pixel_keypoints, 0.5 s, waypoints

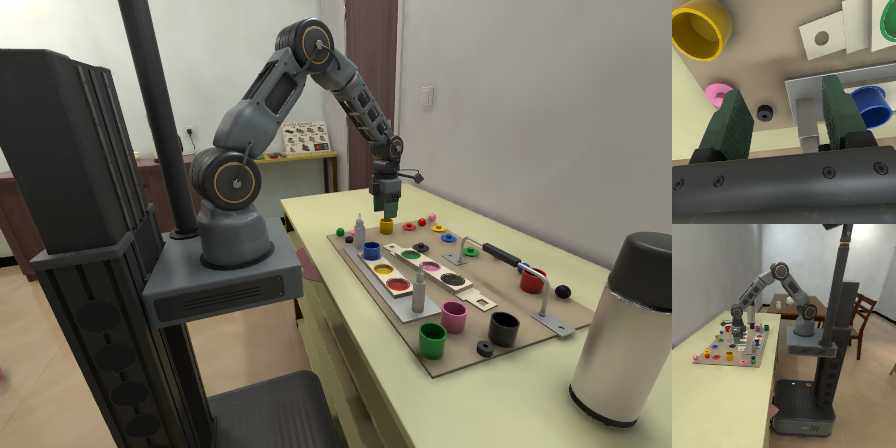R 150 -41 916, 4 93 37, 31 34 -89, 60. Base. Camera 1181, -4 -93 -37

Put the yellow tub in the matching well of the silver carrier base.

R550423591544471584555483591
